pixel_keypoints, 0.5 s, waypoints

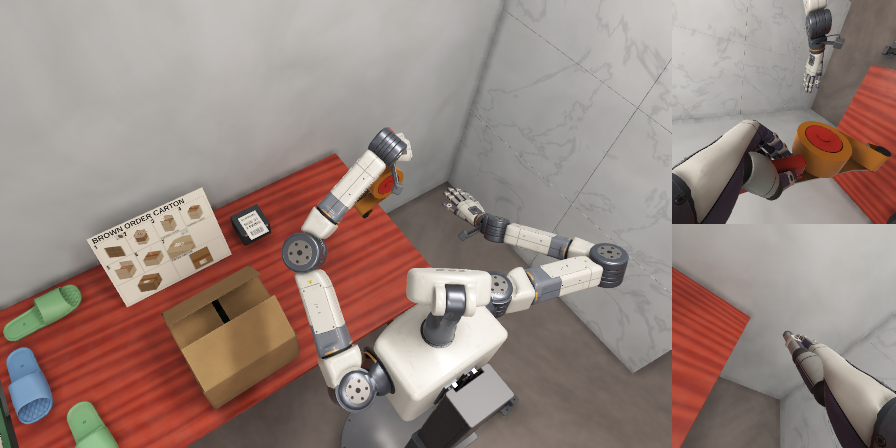R 425 -18 1788, -13 29 95, -35 -91 23, 29, tips 55 104 74, 27 143 97, 5 153 102, -17 145 97, -39 120 88. L 135 -179 1422, -42 5 91, -88 21 -42, 16, tips 15 -30 124, 20 -61 126, 4 -60 125, -12 -58 122, -28 -57 109. Base. Camera 1724, 2 -56 -83

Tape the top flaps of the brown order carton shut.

R632475499623503499616480500t500500500i500500500m500499501r500500500l500502497 L571392498545404501550403496t497467486i500521491m501507497r501507497l501501500 B502644501
